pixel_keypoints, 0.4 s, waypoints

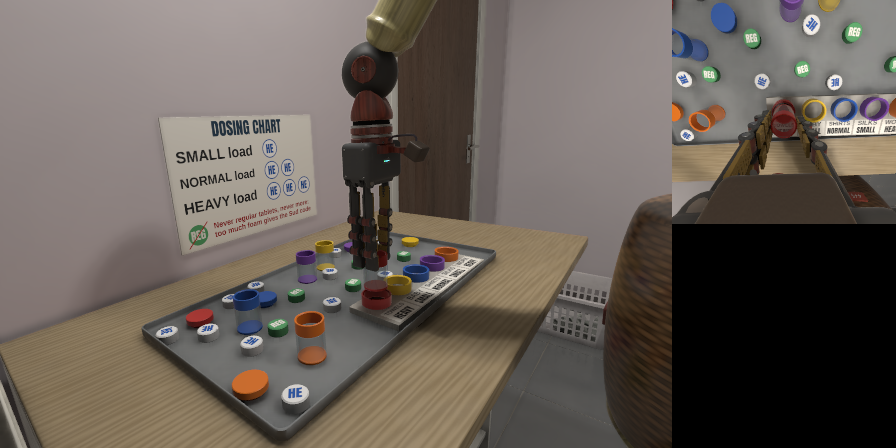R 64 46 606, 5 96 26, 66 -23 72, 39. Camera 316, -5 -96 -26

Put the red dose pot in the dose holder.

R537451506529564509548550502
